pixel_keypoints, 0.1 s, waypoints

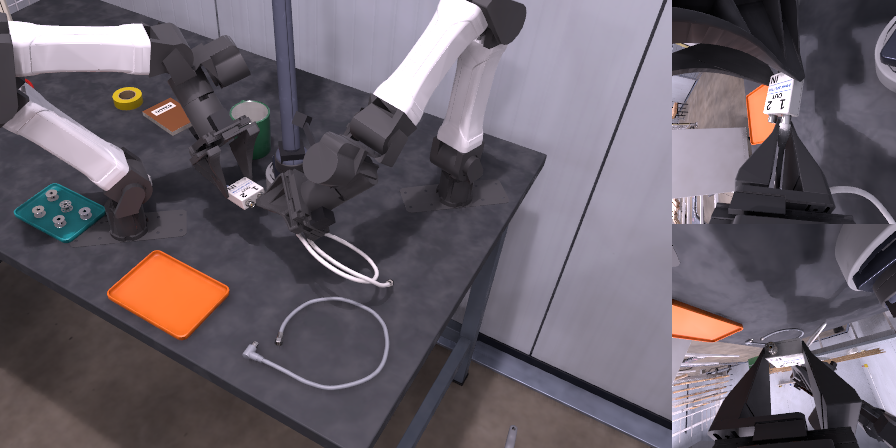R -167 -65 1117, 48 87 13, 77 -48 42, 44. L -115 -37 1082, -78 43 44, 59 28 76, 12. Camera 844, 2 -72 -70

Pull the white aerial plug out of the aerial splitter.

R363347500386453502413431499 L484413500433469497424462504
